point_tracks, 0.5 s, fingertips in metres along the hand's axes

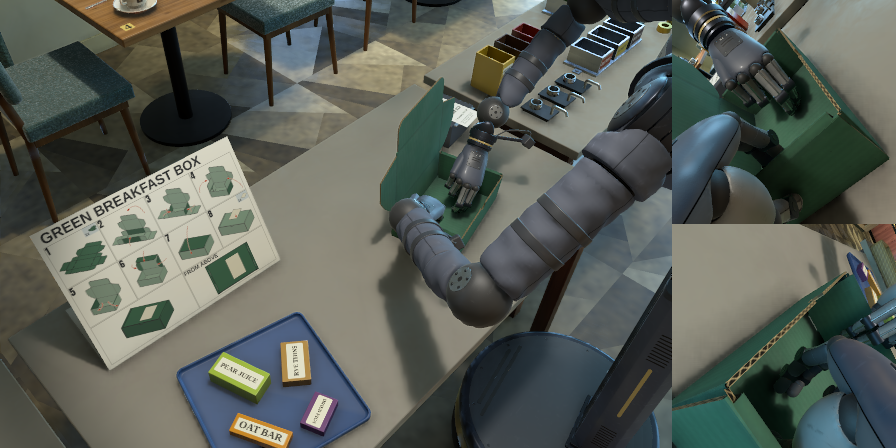R 300 -57 1516, -25 64 73, -27 68 -68, 36, tips 13 23 123, 22 71 123, 6 77 125, -10 41 65, -21 39 59. L 199 19 1398, -4 51 86, -55 71 -44, 12, tips 15 -35 123, 24 -62 125, 8 -61 123, -10 -43 54, -22 -41 51. Base. Camera 1071, 0 -69 -72
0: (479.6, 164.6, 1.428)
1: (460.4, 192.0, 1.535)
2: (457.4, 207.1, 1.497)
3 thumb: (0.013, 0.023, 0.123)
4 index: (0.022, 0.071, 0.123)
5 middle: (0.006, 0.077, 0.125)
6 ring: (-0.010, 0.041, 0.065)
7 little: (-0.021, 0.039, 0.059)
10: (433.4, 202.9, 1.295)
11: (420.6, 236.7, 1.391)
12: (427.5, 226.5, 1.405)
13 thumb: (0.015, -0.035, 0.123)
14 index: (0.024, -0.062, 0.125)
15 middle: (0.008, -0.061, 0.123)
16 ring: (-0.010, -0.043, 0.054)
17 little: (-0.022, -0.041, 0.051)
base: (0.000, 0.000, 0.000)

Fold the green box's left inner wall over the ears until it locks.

0: (477.9, 169.1, 1.445)
1: (460.0, 194.1, 1.556)
2: (456.2, 211.8, 1.513)
3 thumb: (0.015, 0.018, 0.124)
4 index: (0.024, 0.076, 0.125)
10: (429.3, 205.0, 1.312)
11: (419.7, 240.2, 1.405)
12: (423.9, 233.9, 1.415)
13 thumb: (0.016, -0.047, 0.119)
14 index: (0.023, -0.055, 0.123)
15 middle: (0.006, -0.057, 0.122)
16 ring: (-0.010, -0.043, 0.056)
17 little: (-0.022, -0.042, 0.051)
